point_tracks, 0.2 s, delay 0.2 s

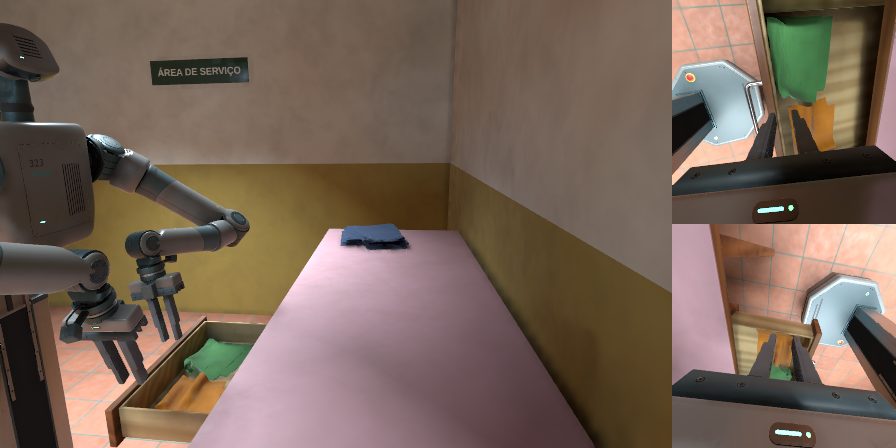R -407 302 835, 10 87 49, -99 4 13, 29. L -447 302 1136, 21 96 17, 97 -18 -16, 29. Base. Camera 1371, -2 -98 -22
0: (108.9, 330.0, 0.776)
1: (142.4, 374.7, 0.831)
2: (119.6, 374.5, 0.838)
10: (157.8, 292.9, 1.116)
11: (178.4, 333.0, 1.132)
12: (162.2, 335.5, 1.140)
base: (0.000, 0.000, 0.000)

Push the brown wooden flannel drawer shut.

0: (95.8, 333.0, 0.752)
1: (131.0, 379.0, 0.807)
2: (107.6, 378.7, 0.813)
10: (128.9, 306.2, 1.100)
11: (151.2, 346.1, 1.117)
12: (135.1, 348.9, 1.126)
